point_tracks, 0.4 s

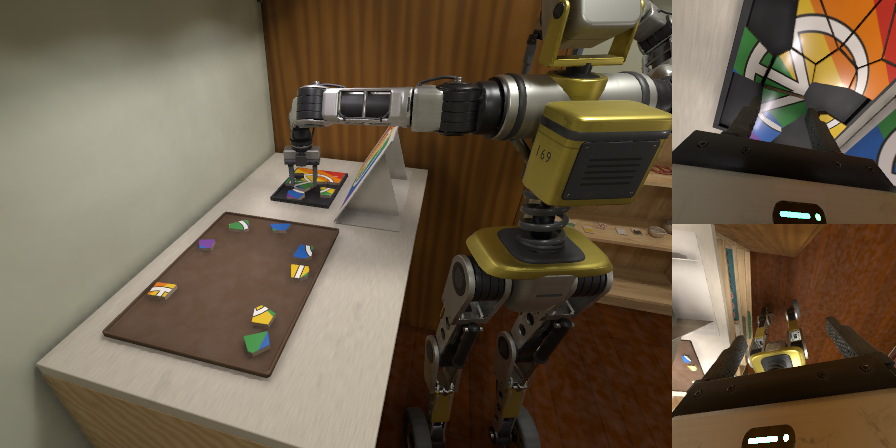R 558 -404 958, 0 84 54, 100 -3 5, 110. L -107 -138 1213, 1 84 55, 100 1 -3, 62. Base. Camera 1441, 0 -84 -54
0: (563.0, 16.6, 0.893)
1: (523.5, 69.3, 0.954)
2: (571.5, 68.7, 0.961)
10: (300.9, 147.2, 1.147)
11: (315.3, 181.7, 1.211)
12: (290.6, 181.4, 1.214)
base: (0.000, 0.000, 0.000)

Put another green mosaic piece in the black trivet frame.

10: (300.7, 150.0, 1.152)
11: (313.3, 184.2, 1.217)
12: (291.6, 183.9, 1.218)
